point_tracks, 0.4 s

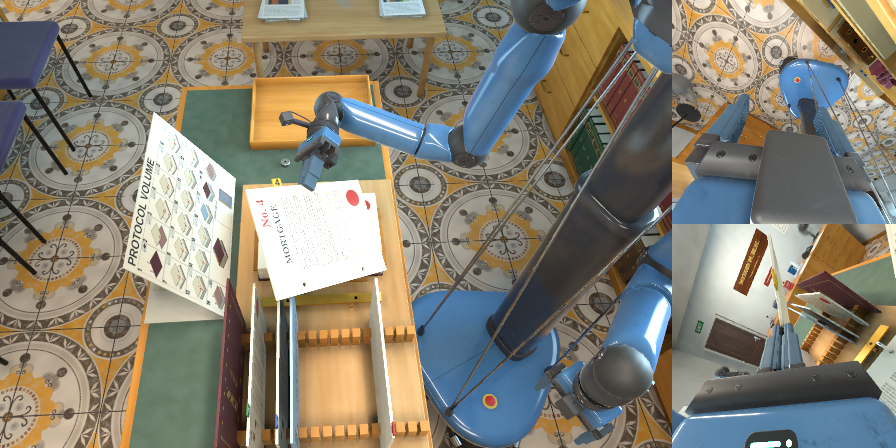R -59 -80 1021, -21 82 -54, -63 31 71, 5. L 410 337 907, -1 56 83, -48 -73 49, 94. Base. Camera 1105, 1 -56 -83
0: (319.3, 140.5, 1.086)
1: (309.6, 181.4, 1.013)
2: (302.5, 185.8, 1.030)
10: (590.5, 390.8, 0.808)
11: (540.6, 381.5, 0.935)
12: (584.6, 439.1, 0.880)
base: (0.000, 0.000, 0.000)

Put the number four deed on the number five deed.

0: (329.3, 132.7, 1.144)
1: (310.5, 167.3, 1.071)
2: (307.1, 171.7, 1.087)
10: (590.6, 390.8, 0.808)
11: (540.6, 381.5, 0.935)
12: (584.7, 439.1, 0.879)
